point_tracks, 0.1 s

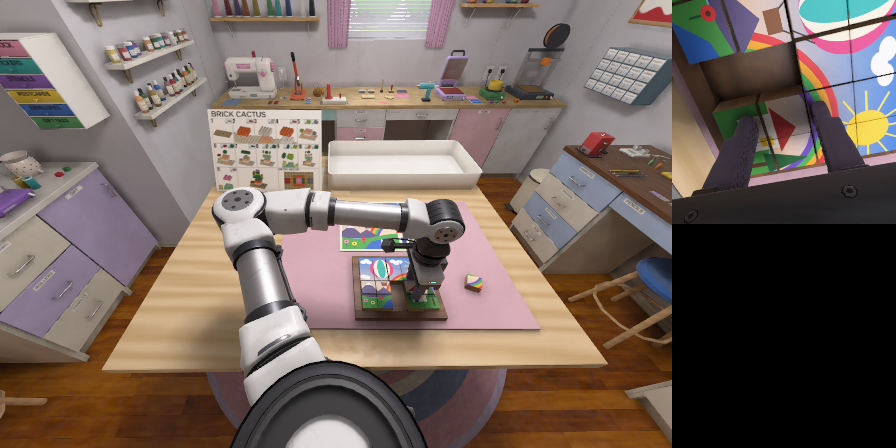R 195 153 588, 0 71 71, 0 -71 71, 46. Base. Camera 576, 0 -71 -71
0: (425.6, 254.7, 0.503)
1: (415.8, 296.1, 0.564)
2: (409.7, 272.6, 0.611)
base: (0.000, 0.000, 0.000)

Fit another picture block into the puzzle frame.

0: (423.9, 251.2, 0.502)
1: (414.1, 293.0, 0.564)
2: (408.4, 269.7, 0.610)
